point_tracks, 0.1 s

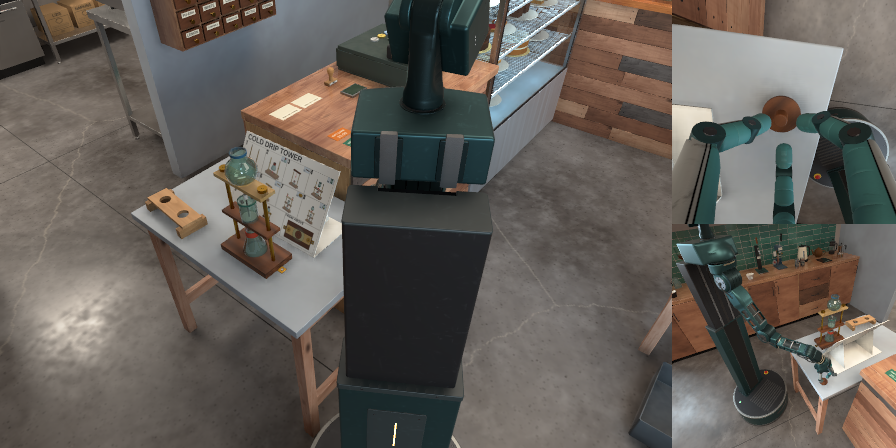R 136 5 1675, 2 69 72, 45 64 -62, 31, tips 0 -24 152, 21 12 153, -20 12 152. Base. Camera 1181, -3 -75 -66
0: (376.9, 198.4, 1.588)
1: (371.7, 219.6, 1.691)
2: (379.4, 229.4, 1.659)
3: (0.000, -0.024, 0.152)
4: (0.021, 0.012, 0.153)
5: (-0.020, 0.012, 0.152)
base: (0.000, 0.000, 0.000)

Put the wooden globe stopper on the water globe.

0: (375.3, 198.3, 1.593)
1: (370.2, 219.4, 1.696)
2: (377.9, 229.2, 1.664)
3: (0.000, -0.025, 0.153)
4: (0.021, 0.013, 0.153)
5: (-0.020, 0.012, 0.153)
